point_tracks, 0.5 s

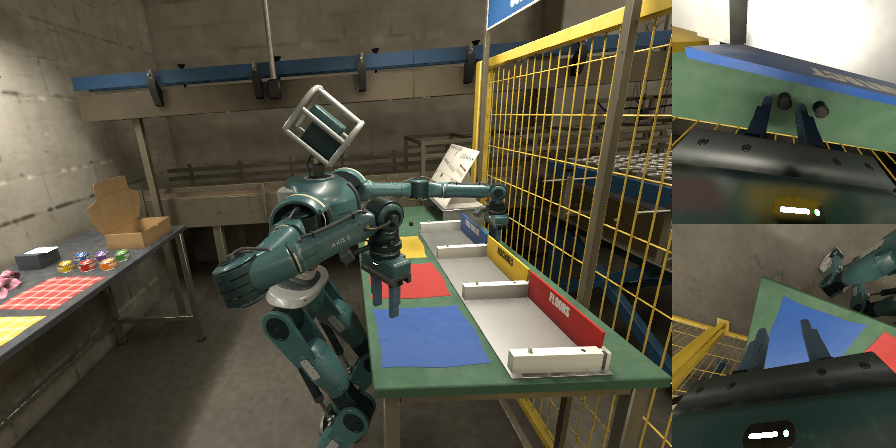R 108 178 749, 6 95 31, -52 -24 82, 46. L 639 71 1387, 7 95 31, 2 -31 95, 33. Base. Camera 559, -7 -95 -30
0: (383.7, 253.8, 0.712)
1: (394.3, 311.3, 0.722)
2: (375.1, 298.3, 0.776)
10: (495.4, 212.2, 1.349)
11: (490.6, 238.3, 1.412)
12: (496.1, 243.1, 1.361)
base: (0.000, 0.000, 0.000)

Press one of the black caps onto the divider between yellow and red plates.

10: (495.0, 216.7, 1.355)
11: (490.2, 242.5, 1.418)
12: (495.7, 247.5, 1.367)
